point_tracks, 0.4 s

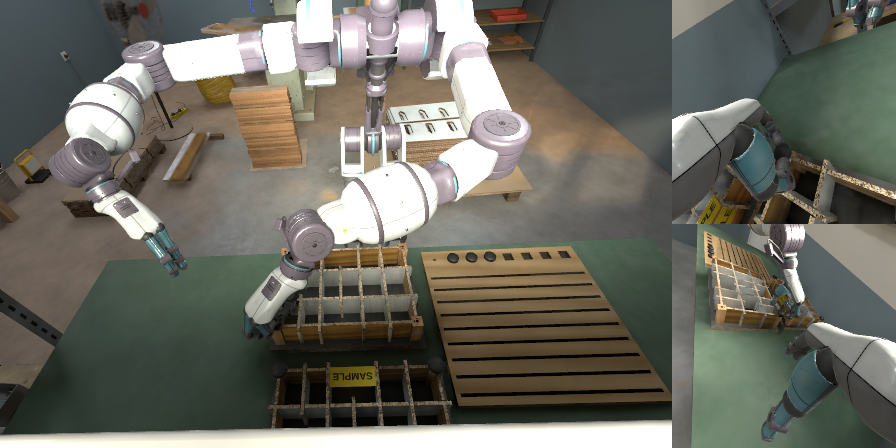R -421 66 794, 5 70 71, 75 44 -49, 119, tips 21 -14 152, 30 130 154, 6 130 155. L -135 228 736, 6 70 71, 70 -53 47, 12, tips 24 -36 133, 26 -82 135, 9 -55 78. Base. Camera 772, -6 -70 -71
0: (138.4, 214.8, 0.709)
1: (148.6, 237.2, 0.828)
2: (176.8, 264.5, 0.760)
3: (0.021, -0.014, 0.152)
4: (0.030, 0.130, 0.154)
5: (0.006, 0.130, 0.155)
10: (263.9, 294.9, 0.650)
11: (280.7, 319.2, 0.743)
12: (269.6, 328.8, 0.728)
13: (0.024, -0.036, 0.133)
14: (0.026, -0.082, 0.135)
15: (0.009, -0.055, 0.078)
base: (0.000, 0.000, 0.000)

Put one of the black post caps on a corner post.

0: (138.5, 214.9, 0.709)
1: (148.8, 237.3, 0.828)
2: (177.0, 264.7, 0.760)
10: (264.8, 297.0, 0.656)
11: (279.3, 322.6, 0.746)
12: (272.4, 328.6, 0.736)
13: (0.025, -0.050, 0.127)
14: (0.029, -0.068, 0.129)
